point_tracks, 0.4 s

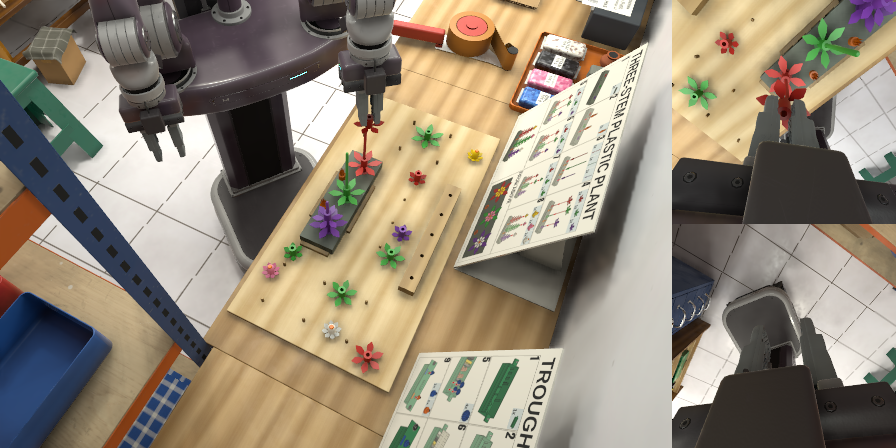R -309 -137 936, 5 62 79, -97 23 -12, 32. L 59 -194 898, 5 62 78, -98 18 -8, 13. Camera 873, -1 -50 -87
0: (146.4, 96.3, 0.842)
1: (182.3, 146.1, 0.940)
2: (154.3, 151.9, 0.933)
10: (368.6, 54.8, 0.804)
11: (359.2, 115.7, 0.897)
12: (377.2, 112.7, 0.900)

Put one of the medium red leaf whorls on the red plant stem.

0: (146.6, 96.4, 0.842)
1: (182.6, 146.1, 0.939)
2: (154.6, 152.0, 0.933)
10: (366.1, 58.8, 0.812)
11: (359.8, 118.2, 0.905)
12: (370.6, 116.4, 0.907)
